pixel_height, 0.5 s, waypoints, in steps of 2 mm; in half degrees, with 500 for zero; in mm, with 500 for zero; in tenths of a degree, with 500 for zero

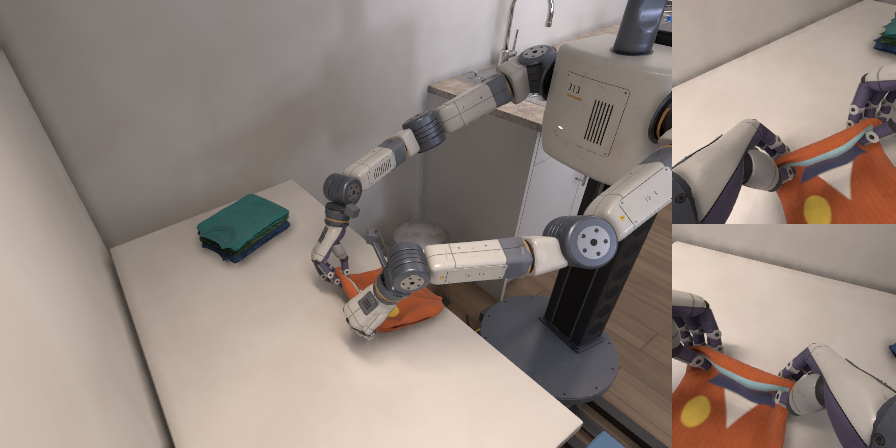R -43 727 751, 37 90 -25, -89 26 -38, 4, tips 15 35 125, 22 53 126, 3 53 126, -12 47 121, -28 49 109. L 8 729 632, 8 89 44, 89 -27 38, 3, tips 15 -35 125, 22 -54 126, 4 -53 126, -13 -46 121, -27 -49 109. Base. Camera 1567, -5 59 80, 100 8 0

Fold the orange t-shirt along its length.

R338280419500500503496t501513495i499495497m501499498r499505500l500505500 L361317419498500503497t500487496i498504498m500502498r500495500l499495501 B500500500
